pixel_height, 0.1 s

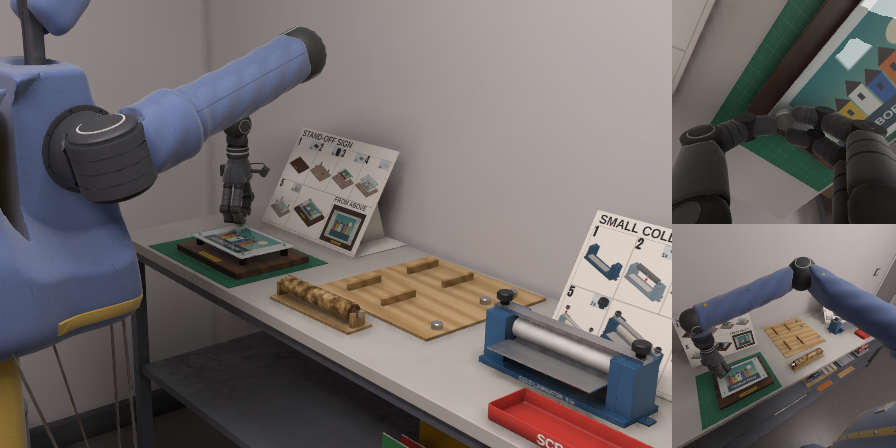R -253 704 2376, 1 100 0, -28 1 -96, 11, tips 0 -19 158, 15 17 160, -15 12 160. Camera 766, 0 29 96, 100 -1 0

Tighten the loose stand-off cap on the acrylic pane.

R239220060500553500489t500503499i500495498m500498500
